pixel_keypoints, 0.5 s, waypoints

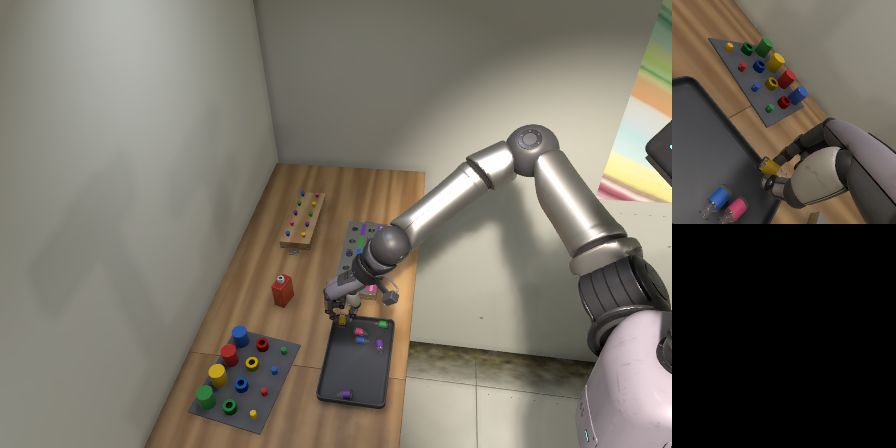R 12 188 1042, 5 81 59, -100 1 8, 4, tips 13 27 104, 13 51 105, 6 37 57, -8 35 50. Base. Camera 889, -6 -75 -66

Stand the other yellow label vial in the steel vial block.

R498552530510575565502574567t500504499i500496499m500500500r500500500
